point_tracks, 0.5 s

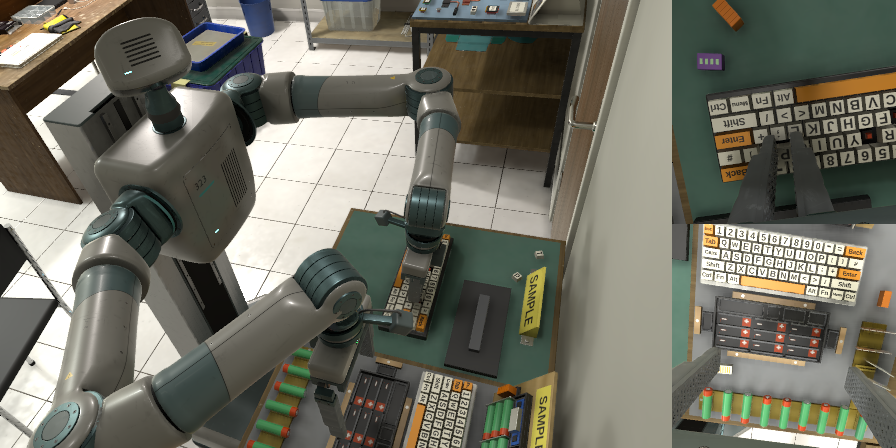R 27 255 818, 13 70 70, -34 70 -63, 128. L 171 146 1132, 3 68 74, 34 -70 63, 15. Base. Camera 972, -13 -70 -70
0: (343.0, 345.6, 0.734)
1: (366.5, 346.7, 0.865)
2: (336.0, 432.2, 0.771)
10: (419.4, 256.0, 1.044)
11: (416.5, 285.0, 1.143)
12: (412.6, 297.5, 1.121)
base: (0.000, 0.000, 0.000)

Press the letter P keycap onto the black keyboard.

10: (419.2, 258.5, 1.049)
11: (416.2, 287.7, 1.147)
12: (412.6, 299.1, 1.127)
